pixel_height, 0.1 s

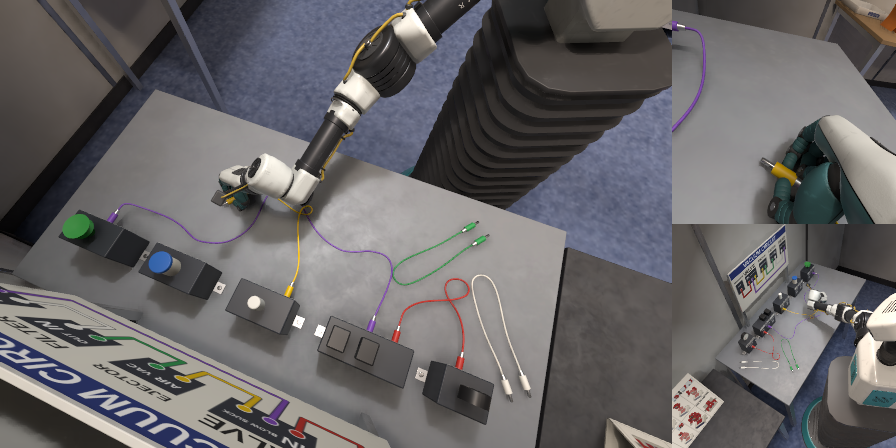R -262 723 331, -26 94 -23, -66 0 75, 2, tips 18 33 104, 19 57 106, 7 44 71, -10 40 63, -21 39 57. Base. Camera 718, 0 94 35, 100 0 0

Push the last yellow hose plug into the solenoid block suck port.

R230198011500500500498t501509497i502490496m500500498r500500497l500500498 B500500500
